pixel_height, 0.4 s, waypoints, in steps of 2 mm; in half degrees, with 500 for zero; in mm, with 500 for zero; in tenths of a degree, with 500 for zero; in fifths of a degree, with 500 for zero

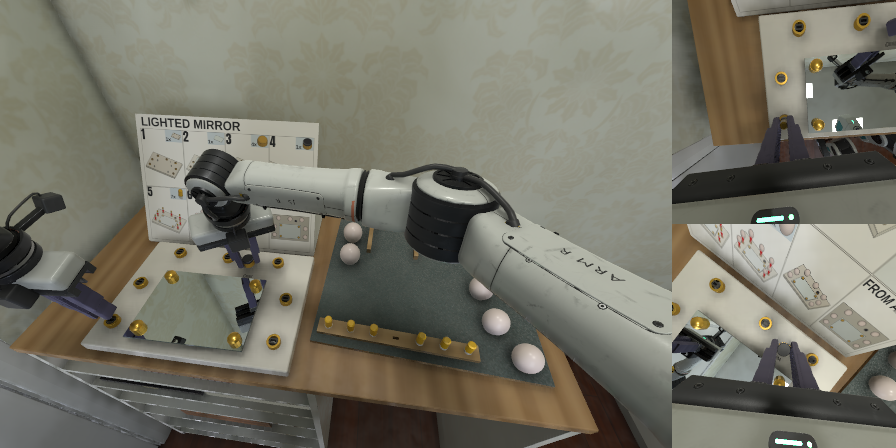R -189 470 379, -10 97 24, 92 0 39, 23. L -418 455 250, 1 99 14, 100 0 -6, 13. Base. Head -11 44. Camera 1345, 0 70 72, 100 0 0

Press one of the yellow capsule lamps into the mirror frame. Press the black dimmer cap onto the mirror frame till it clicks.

R248260433500500500477 L099309445500500500488 B500500500
